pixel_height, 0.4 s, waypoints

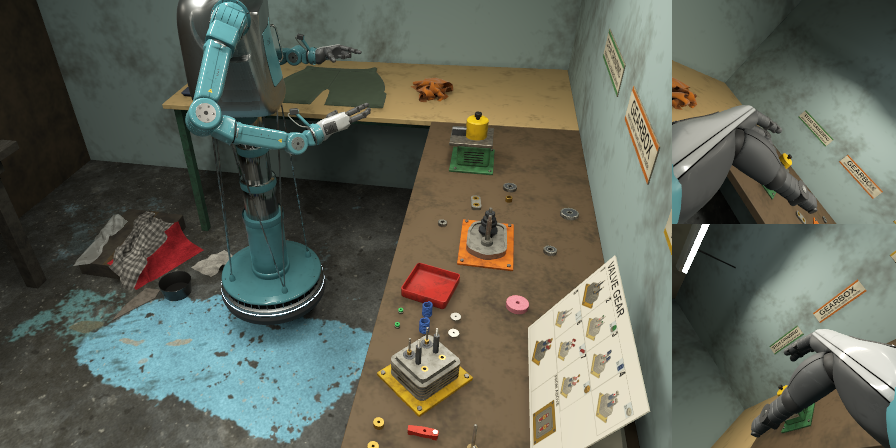R 8 747 1679, 45 2 89, 85 -30 -43, 96, tips 15 -12 123, 21 106 124, 4 106 125. L 3 716 2099, 57 -2 -82, -82 2 -57, 72, tips 15 12 123, 16 -105 124, 6 -43 76. Base. Camera 1086, -3 58 82, 100 5 0

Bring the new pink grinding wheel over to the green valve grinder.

R349109338500500500478i495500500m501439462 L345055370500500500499t500500500i500500500m500500499
